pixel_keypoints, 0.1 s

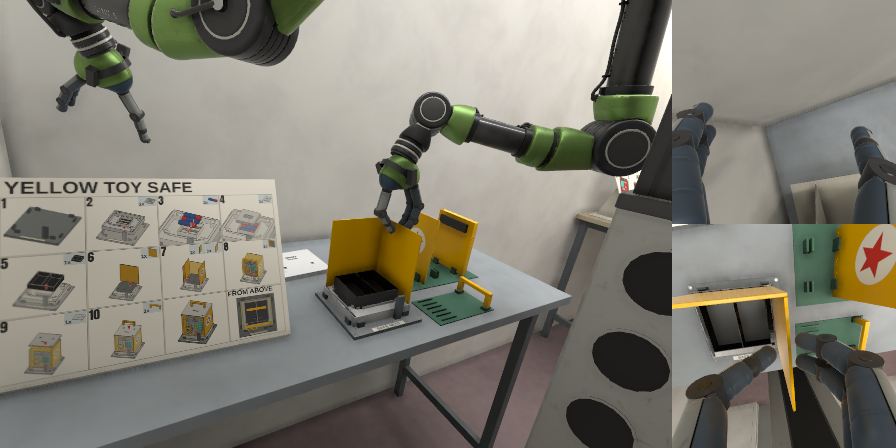R 134 3 741, 4 92 39, 87 -22 44, 17, tips 0 -16 144, 12 19 146, -12 18 146. L -459 -209 681, -44 57 70, 89 38 25, 126, tips 0 75 145, 12 -74 147, -12 -74 147. Base. Camera 410, 11 -94 -32

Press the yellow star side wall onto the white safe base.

R567396509557481506573474509t500496501i500500500m500501500 L269264501308368500232318501 B500500500
